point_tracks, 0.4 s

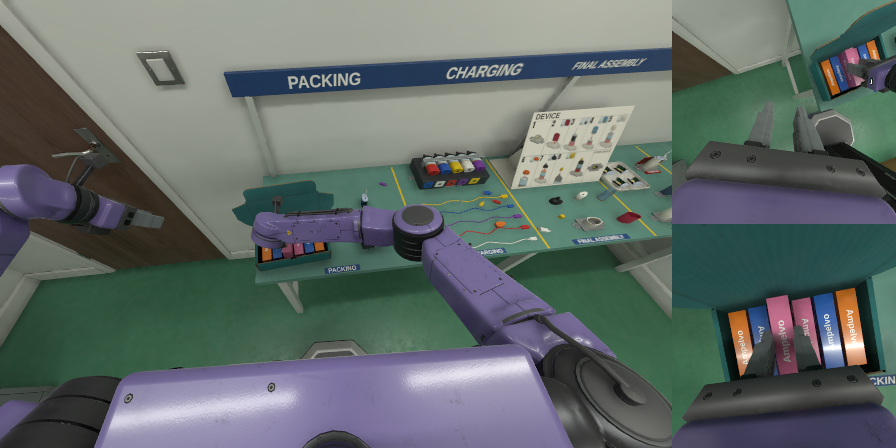R -171 35 751, -5 10 99, 98 -17 7, 29. L -441 -11 531, 15 16 98, 93 31 -19, 30. Base. Camera 742, 0 -55 -84
0: (276.5, 231.2, 0.632)
1: (276.6, 234.7, 0.750)
2: (291.3, 232.1, 0.753)
10: (86.5, 206.5, 0.414)
11: (157.0, 221.6, 0.526)
12: (140.8, 215.2, 0.536)
base: (0.000, 0.000, 0.000)

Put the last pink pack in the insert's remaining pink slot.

0: (277.3, 233.2, 0.641)
1: (277.8, 236.3, 0.759)
2: (291.2, 233.9, 0.762)
10: (86.7, 206.5, 0.414)
11: (157.1, 221.5, 0.526)
12: (140.9, 215.2, 0.536)
